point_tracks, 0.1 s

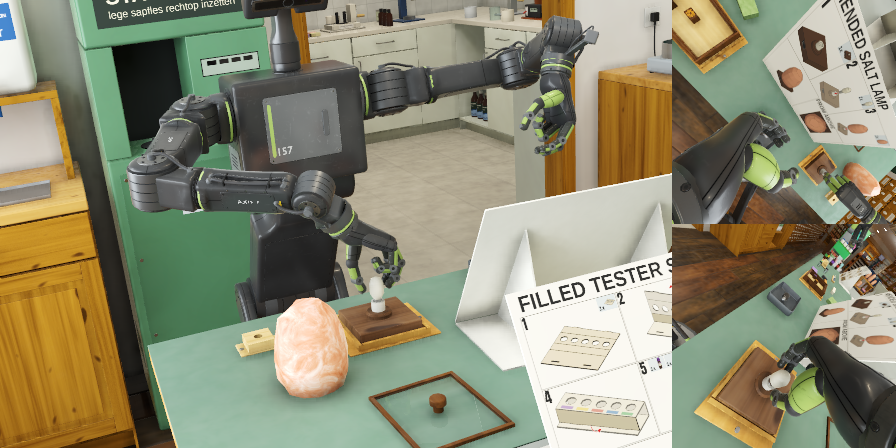R 70 107 1467, 10 94 33, 90 -22 36, 34, tips 15 22 124, 23 71 125, 6 71 125, -10 41 65, -22 39 60. L 378 -167 1542, -70 65 -29, -62 -76 -19, 40, tips 15 -19 124, 23 -74 125, 7 -74 125, -10 -40 66, -21 -39 60. Base. Camera 676, -10 -94 -32
0: (367.9, 219.6, 1.428)
1: (360.4, 285.6, 1.457)
2: (386.8, 278.1, 1.477)
3: (0.015, 0.022, 0.124)
4: (0.023, 0.071, 0.125)
5: (0.006, 0.071, 0.125)
6: (-0.010, 0.041, 0.065)
7: (-0.022, 0.039, 0.060)
10: (572.4, 97.1, 1.576)
11: (524.4, 123.0, 1.536)
12: (542.6, 147.5, 1.547)
13: (0.015, -0.019, 0.124)
14: (0.023, -0.074, 0.125)
15: (0.007, -0.074, 0.125)
16: (-0.010, -0.040, 0.066)
17: (-0.021, -0.039, 0.060)
base: (0.000, 0.000, 0.000)

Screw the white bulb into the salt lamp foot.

0: (368.0, 219.7, 1.428)
1: (367.3, 285.6, 1.455)
2: (381.3, 278.2, 1.480)
3: (0.015, 0.031, 0.125)
4: (0.023, 0.062, 0.126)
5: (0.006, 0.061, 0.126)
6: (-0.010, 0.041, 0.066)
7: (-0.021, 0.039, 0.060)
10: (572.6, 97.4, 1.577)
11: (524.5, 123.2, 1.537)
12: (542.8, 147.9, 1.548)
16: (-0.010, -0.040, 0.065)
